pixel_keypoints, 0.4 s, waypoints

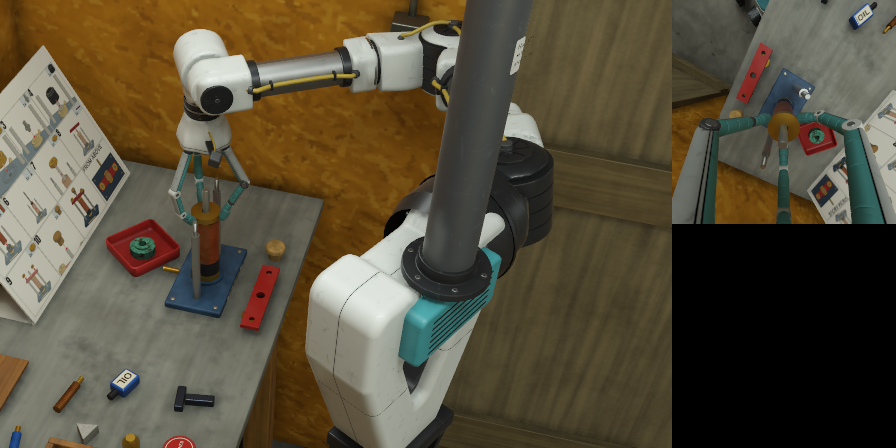R -217 -22 1666, -7 75 66, -97 -19 11, 43, tips 0 -28 199, 25 13 199, -23 13 199. Base. Camera 2078, 8 -75 -66

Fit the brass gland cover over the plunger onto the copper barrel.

R369395500384484500357476499t500516496i480488493m521488492 B500500500
